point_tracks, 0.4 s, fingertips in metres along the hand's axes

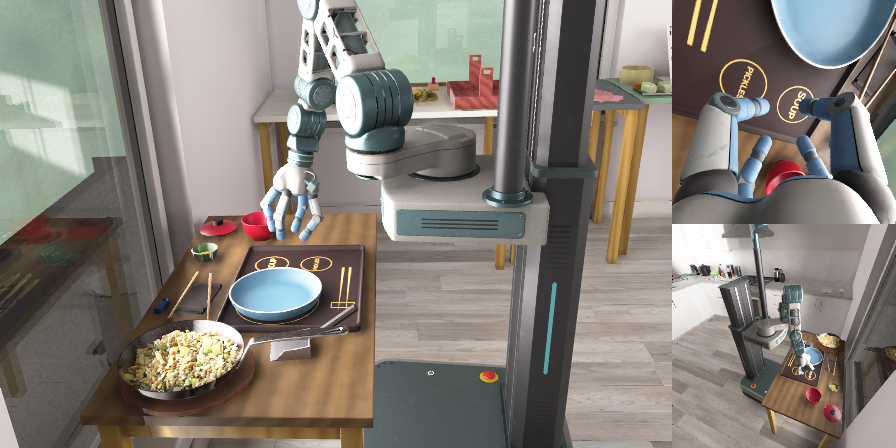R -112 13 1507, -18 95 27, -92 -26 29, 59, tips 0 -39 158, 39 0 157, 0 39 157, -39 0 157. Base. Camera 693, -4 -92 -40
0: (295.9, 179.6, 1.475)
1: (303.0, 232.8, 1.496)
2: (272.8, 224.1, 1.519)
3 thumb: (0.000, -0.039, 0.158)
4 index: (0.039, 0.000, 0.157)
5 middle: (0.000, 0.039, 0.157)
6 ring: (-0.039, 0.000, 0.157)
base: (0.000, 0.000, 0.000)

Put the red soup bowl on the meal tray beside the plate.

0: (294.5, 175.8, 1.486)
1: (298.0, 228.9, 1.508)
2: (273.6, 216.6, 1.550)
3 thumb: (0.000, -0.040, 0.158)
4 index: (0.040, 0.000, 0.158)
5 middle: (0.000, 0.039, 0.158)
6 ring: (-0.040, 0.000, 0.158)
base: (0.000, 0.000, 0.001)
